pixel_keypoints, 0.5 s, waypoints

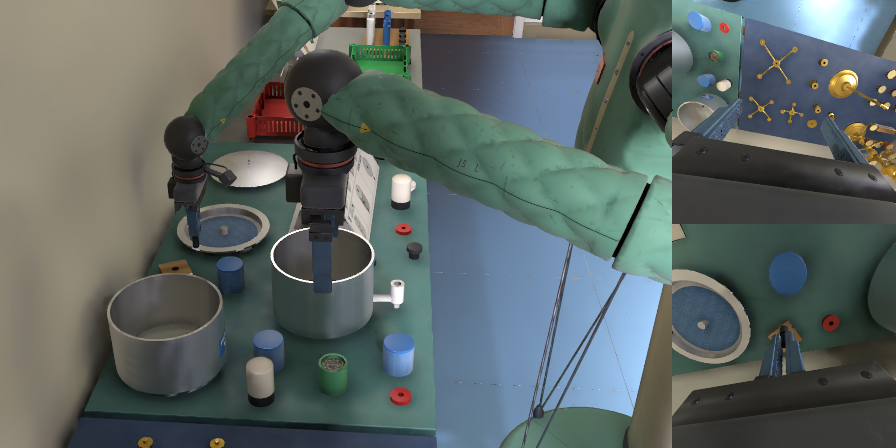R -296 9 1779, -1 85 52, -6 52 -85, 7. L -11 36 1017, 0 86 52, -6 52 -85, 110. Base. Camera 1058, 0 -86 -52

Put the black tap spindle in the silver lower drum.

R437391455440468455440476458 L489410500 B500500500
